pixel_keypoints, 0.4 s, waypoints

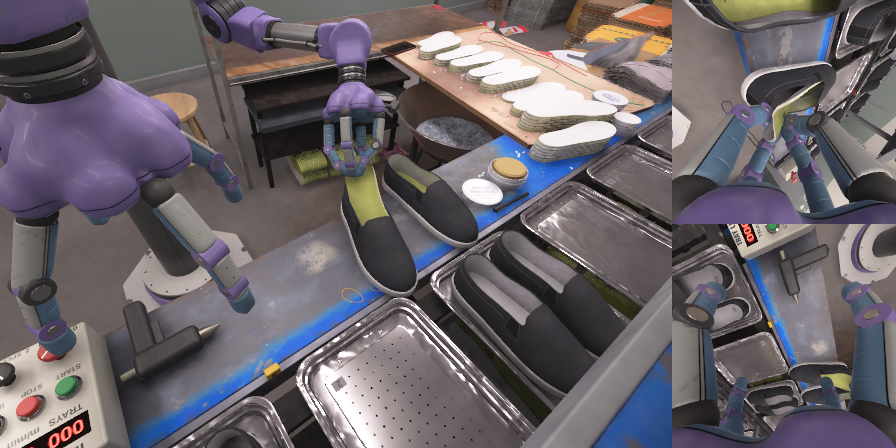R -185 29 348, -1 67 74, 50 -63 59, 195, tips 0 -110 179, 109 0 179, 0 109 179, -109 0 179. L 42 -120 726, 4 99 9, 94 -1 -34, 3, tips 0 7 177, 17 2 177, -1 -16 175, -6 -4 178. Camera 564, 1 -67 -74

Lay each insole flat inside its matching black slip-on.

R268400501 L517340480523424487515424483t500476482i465499474m500530478r536504469
